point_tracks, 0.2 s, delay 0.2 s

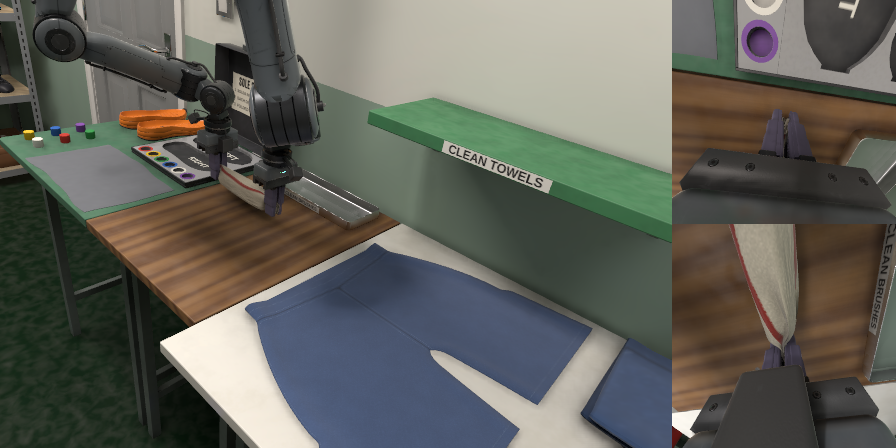R -152 -36 1161, -12 86 49, 70 -28 66, 9. L -319 -136 1296, -11 86 49, 70 -28 66, 9. Base. Camera 1426, 12 -86 -49
0: (275.4, 162.3, 1.102)
1: (267.7, 209.7, 1.152)
2: (277.0, 206.6, 1.170)
10: (216.8, 130.0, 1.237)
11: (221.7, 171.4, 1.306)
12: (212.5, 173.7, 1.287)
base: (0.000, 0.000, 0.000)

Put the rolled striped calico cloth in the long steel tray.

0: (297.4, 149.5, 1.130)
1: (298.3, 197.9, 1.176)
2: (305.6, 194.9, 1.191)
10: (241.9, 121.9, 1.252)
11: (247.3, 162.3, 1.325)
12: (240.0, 164.8, 1.310)
